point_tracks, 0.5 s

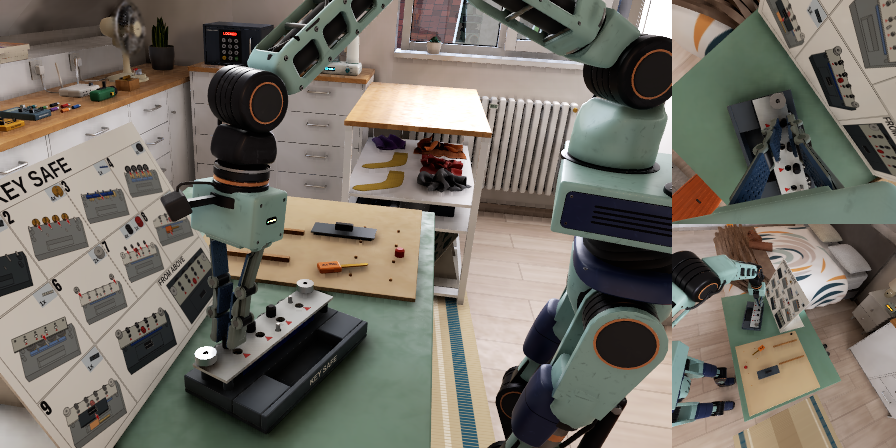R -133 128 693, -13 95 29, -85 -26 46, 13. Base. Camera 476, 5 -92 -40
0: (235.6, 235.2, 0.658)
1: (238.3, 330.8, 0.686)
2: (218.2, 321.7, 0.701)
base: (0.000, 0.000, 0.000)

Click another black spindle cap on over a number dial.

0: (235.4, 238.1, 0.659)
1: (236.3, 332.5, 0.688)
2: (219.9, 325.1, 0.701)
